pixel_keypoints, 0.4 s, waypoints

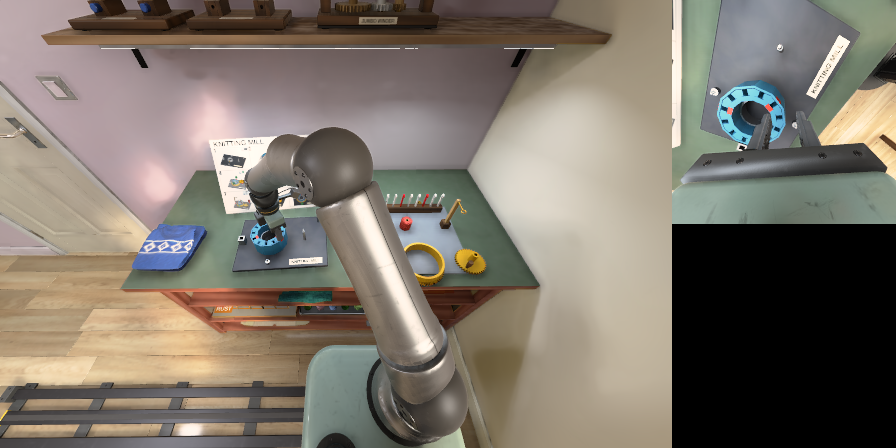R -201 29 759, -1 63 77, 55 65 -52, 35. Base. Head 0 50. Camera 726, 0 -64 -77

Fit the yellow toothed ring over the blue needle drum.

R475471472473497484485521467
